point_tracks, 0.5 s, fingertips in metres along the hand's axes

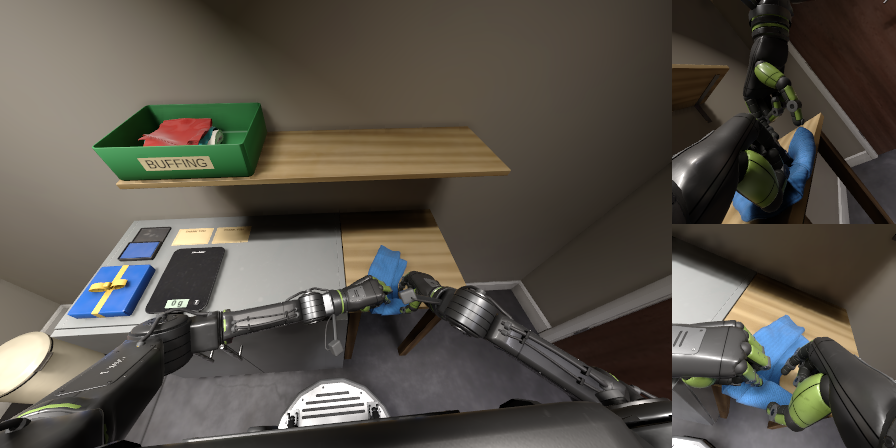R 178 200 600, -26 64 72, 11 -72 68, 26, tips 15 18 124, 15 75 126, 7 43 75, -10 40 66, -21 39 60. L 144 218 637, 65 33 68, -70 61 37, 0, tips 21 -44 80, 17 -47 124, 6 -43 74, -10 -40 66, -22 -38 60. Base. Camera 1441, 0 -67 -74
0: (426.4, 276.6, 0.514)
1: (402.4, 305.9, 0.585)
2: (400.7, 289.8, 0.616)
3 thumb: (0.015, 0.018, 0.124)
4 index: (0.015, 0.075, 0.126)
5 middle: (0.007, 0.043, 0.075)
6 ring: (-0.010, 0.040, 0.066)
7 little: (-0.021, 0.039, 0.060)
10: (361.6, 294.9, 0.555)
11: (382.9, 301.3, 0.641)
12: (388.4, 297.9, 0.633)
13 thumb: (0.021, -0.044, 0.080)
14 index: (0.017, -0.047, 0.124)
15 middle: (0.006, -0.043, 0.074)
16 ring: (-0.010, -0.040, 0.066)
17 little: (-0.022, -0.038, 0.060)
base: (0.000, 0.000, 0.000)

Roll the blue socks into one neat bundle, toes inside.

0: (422.5, 301.2, 0.485)
1: (401.8, 314.8, 0.584)
2: (401.5, 294.7, 0.605)
3 thumb: (0.015, 0.015, 0.124)
4 index: (0.015, 0.078, 0.126)
6 ring: (-0.010, 0.040, 0.067)
10: (361.6, 295.3, 0.556)
11: (382.7, 301.6, 0.642)
12: (388.2, 298.2, 0.635)
13 thumb: (0.021, -0.045, 0.081)
14 index: (0.016, -0.048, 0.124)
15 middle: (0.006, -0.044, 0.074)
